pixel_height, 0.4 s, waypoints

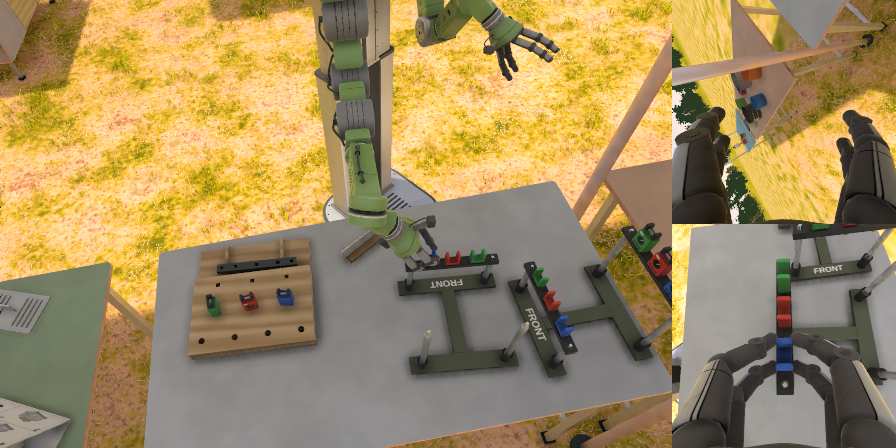R 141 963 575, 56 83 4, 6 0 -100, 12, tips 19 -14 146, 18 15 146, -18 15 146, -18 -14 146. L 478 826 1103, 68 63 -38, -41 75 52, 126, tips 18 74 147, 18 -74 147, -18 -74 147, -18 74 147. Base. Camera 1139, -7 81 58, 100 9 0

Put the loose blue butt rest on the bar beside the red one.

R427255172500500500488t500523488i500468483m500468482r500532482 L529062312500500500500 B500500500
